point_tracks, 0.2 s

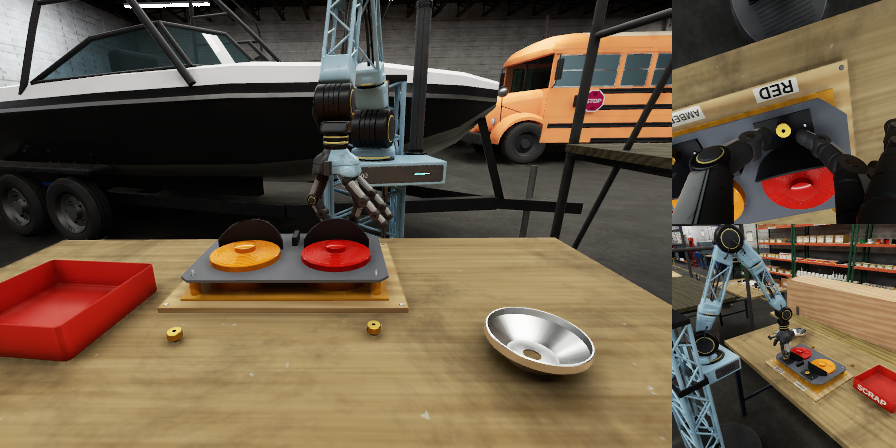R 3 -13 847, 2 95 30, 94 9 -33, 31, tips 0 -28 176, 30 125 157, 0 26 178, -30 124 158. Base. Camera 341, -1 -95 -31
0: (335.4, 170.5, 0.811)
1: (326.7, 217.1, 0.856)
2: (345.8, 218.8, 0.839)
3: (0.000, -0.028, 0.176)
4: (0.030, 0.125, 0.157)
5: (0.000, 0.026, 0.178)
6: (-0.030, 0.124, 0.158)
base: (0.000, 0.000, 0.000)

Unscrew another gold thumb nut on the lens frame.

0: (335.5, 177.3, 0.815)
1: (326.9, 223.2, 0.860)
2: (345.8, 225.1, 0.843)
3: (0.000, -0.029, 0.176)
4: (0.030, 0.124, 0.157)
5: (0.000, 0.027, 0.178)
6: (-0.030, 0.125, 0.158)
